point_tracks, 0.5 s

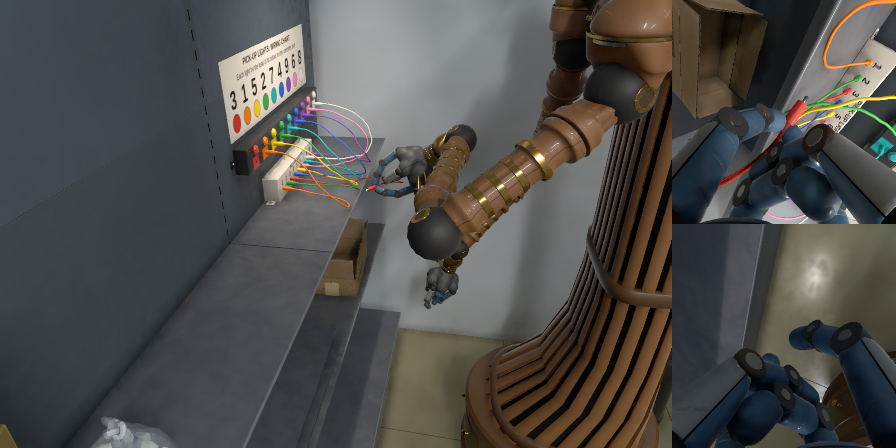R 385 318 2003, -24 81 54, 70 53 -48, 0, tips 0 28 136, 20 1 179, 0 -24 92, -20 0 178. L 126 -115 1481, -73 38 57, -54 20 -82, 0, tips 0 -28 136, 11 0 178, 0 25 92, -10 -1 178. Base. Camera 1641, -5 -88 -48
0: (441.3, 279.9, 1.938)
1: (428.8, 300.7, 2.008)
2: (432.7, 303.7, 1.998)
3: (0.000, 0.028, 0.136)
4: (0.020, 0.001, 0.179)
5: (0.000, -0.024, 0.092)
6: (-0.020, 0.000, 0.178)
10: (410.3, 166.3, 1.413)
11: (375.8, 184.8, 1.473)
12: (379.0, 183.8, 1.489)
13: (0.000, -0.028, 0.136)
14: (0.011, 0.000, 0.178)
15: (0.000, 0.025, 0.092)
16: (-0.010, -0.001, 0.178)
base: (0.000, 0.000, 0.000)

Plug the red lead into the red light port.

3: (0.000, 0.035, 0.122)
4: (0.020, 0.000, 0.179)
5: (0.000, -0.023, 0.105)
10: (400.0, 141.3, 1.353)
11: (365.4, 161.0, 1.420)
12: (369.9, 162.3, 1.434)
13: (0.000, -0.035, 0.122)
14: (-0.004, -0.001, 0.169)
15: (0.000, 0.023, 0.104)
16: (0.005, 0.000, 0.169)
